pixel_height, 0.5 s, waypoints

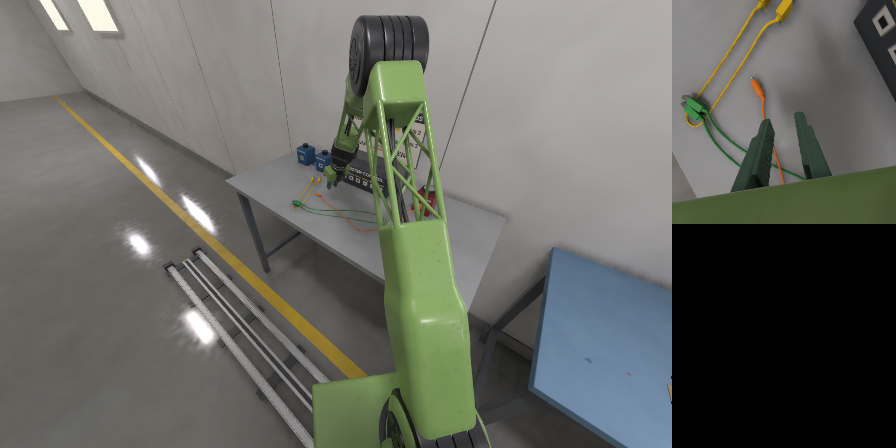R -22 583 936, -22 92 32, 82 0 58, 27. Base. Head -7 41. Camera 654, 0 66 75, 100 0 0

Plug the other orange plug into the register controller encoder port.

R317186055512471510500 B500500500
